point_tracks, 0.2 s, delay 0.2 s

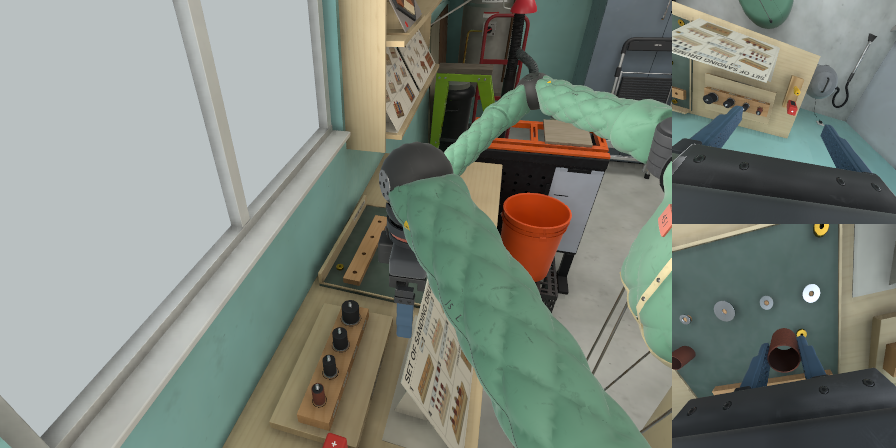R 294 53 1395, 6 80 59, -32 58 -75, 37. L 111 112 639, 7 81 59, -26 58 -77, 110. Base. Camera 1058, -6 -80 -59
0: (426.7, 209.3, 1.323)
1: (425.6, 234.1, 1.416)
2: (422.8, 244.5, 1.373)
10: (411.9, 234.6, 0.568)
11: (402.9, 331.1, 0.588)
12: (413.7, 268.8, 0.689)
base: (0.000, 0.000, 0.000)

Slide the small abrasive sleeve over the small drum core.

0: (415.1, 220.4, 1.244)
1: (413.7, 246.5, 1.335)
2: (412.3, 257.0, 1.295)
10: (411.6, 235.4, 0.568)
11: (402.5, 331.9, 0.588)
12: (413.4, 269.4, 0.688)
